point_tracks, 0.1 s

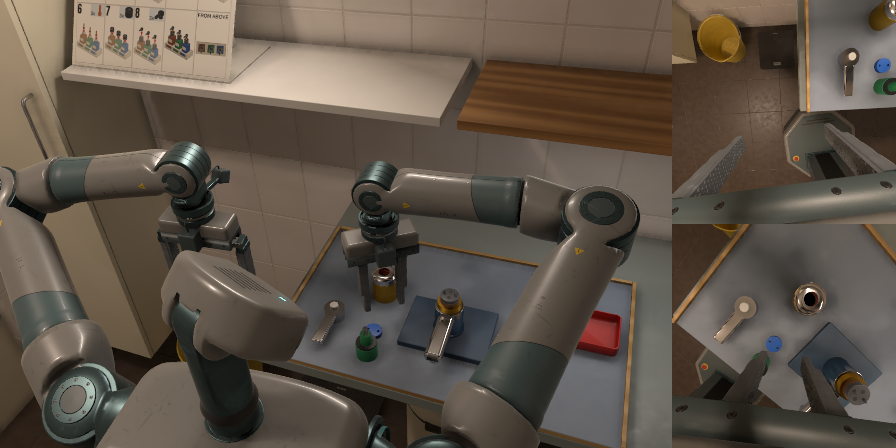R 89 142 1192, 9 78 62, 97 -20 11, 54. L -219 116 1156, 8 78 62, 95 12 -28, 128. Camera 965, -8 -78 -62
0: (379.7, 250.7, 1.118)
1: (363.3, 302.5, 1.188)
2: (401.3, 294.3, 1.196)
10: (201.3, 236.1, 1.082)
11: (252.4, 292.5, 1.135)
12: (179.6, 280.6, 1.176)

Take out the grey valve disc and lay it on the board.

0: (410.3, 230.8, 1.086)
1: (391.7, 285.4, 1.156)
2: (430.6, 277.0, 1.164)
10: (201.5, 236.0, 1.081)
11: (252.5, 292.4, 1.135)
12: (179.7, 280.4, 1.176)
